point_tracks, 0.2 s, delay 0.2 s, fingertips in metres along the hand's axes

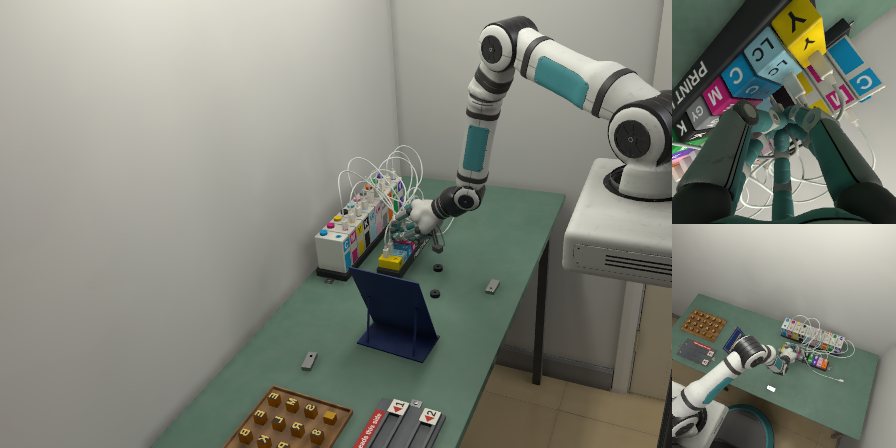R 169 21 1760, -66 39 64, -57 -82 -9, 5, tips 0 -9 142, 11 -4 149, 9 7 143, -9 7 142, -12 -4 149. Base. Camera 1775, -10 -87 -48
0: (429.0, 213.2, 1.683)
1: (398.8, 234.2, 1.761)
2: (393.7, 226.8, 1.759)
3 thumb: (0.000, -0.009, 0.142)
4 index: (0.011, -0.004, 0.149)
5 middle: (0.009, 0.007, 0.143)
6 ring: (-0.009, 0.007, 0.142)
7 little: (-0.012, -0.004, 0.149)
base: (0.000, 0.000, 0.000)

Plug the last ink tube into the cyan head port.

0: (430.5, 218.2, 1.687)
1: (399.1, 237.5, 1.765)
2: (395.2, 231.5, 1.763)
3 thumb: (0.000, -0.005, 0.139)
4 index: (-0.013, 0.004, 0.131)
5 middle: (0.000, -0.001, 0.136)
6 ring: (0.000, -0.001, 0.135)
7 little: (0.013, 0.005, 0.131)
